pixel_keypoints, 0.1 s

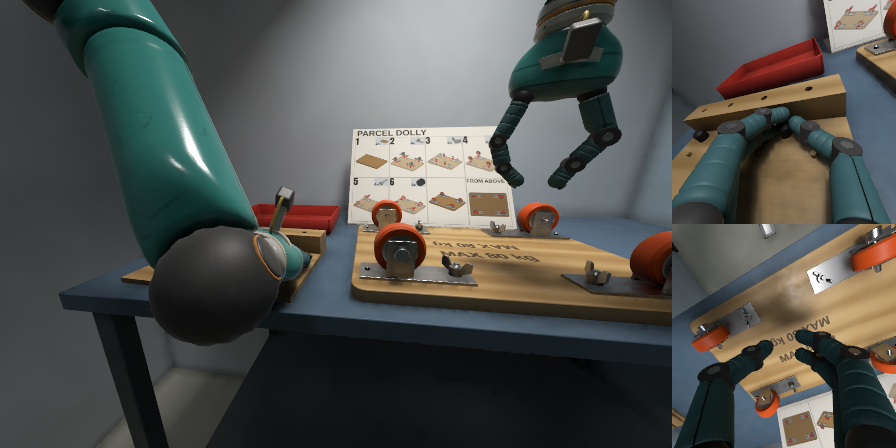R 251 -61 280, 0 97 26, -85 -14 50, 24, tips 0 -21 146, 12 20 147, -12 20 146. L -93 38 377, -8 0 100, 92 38 8, 5, tips 0 14 145, 12 -2 144, -12 -15 147. Base. Camera 157, 0 -97 -25

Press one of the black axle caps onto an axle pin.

R723261500719426504678425496t500501500i500500500m500500500 L428535495450529496439523498t500497499i500500500m500507498 B500500500
